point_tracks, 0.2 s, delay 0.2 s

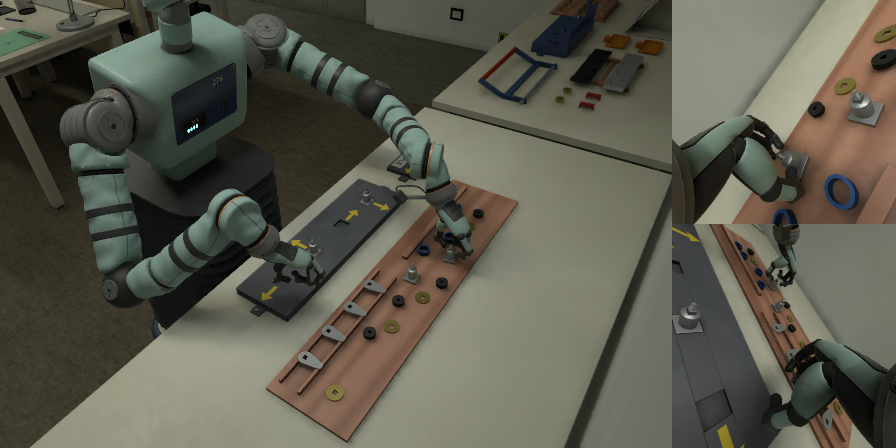R -70 117 1025, 5 76 65, 98 8 -17, 22, tips 13 15 90, 13 63 92, 6 36 62. L 243 59 1110, 5 76 64, -64 -48 61, 17, tips 14 -19 90, 14 -60 91, 5 -37 62. Base. Camera 795, -5 -76 -65
0: (292.6, 237.6, 0.946)
1: (288.5, 282.3, 1.028)
2: (309.3, 284.5, 1.021)
3: (0.013, 0.015, 0.090)
4: (0.013, 0.063, 0.092)
5: (0.006, 0.036, 0.062)
10: (456.6, 206.5, 1.033)
11: (444.0, 246.8, 1.122)
12: (457.7, 255.9, 1.099)
13: (0.014, -0.019, 0.090)
14: (0.014, -0.060, 0.091)
15: (0.005, -0.037, 0.062)
base: (0.000, 0.000, 0.000)

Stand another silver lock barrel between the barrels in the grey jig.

0: (292.5, 237.7, 0.946)
1: (288.5, 282.3, 1.028)
2: (309.2, 284.6, 1.021)
5: (0.006, 0.036, 0.061)
10: (456.6, 208.4, 1.036)
11: (444.5, 248.7, 1.124)
12: (457.3, 257.2, 1.102)
13: (0.014, -0.022, 0.090)
14: (0.014, -0.058, 0.091)
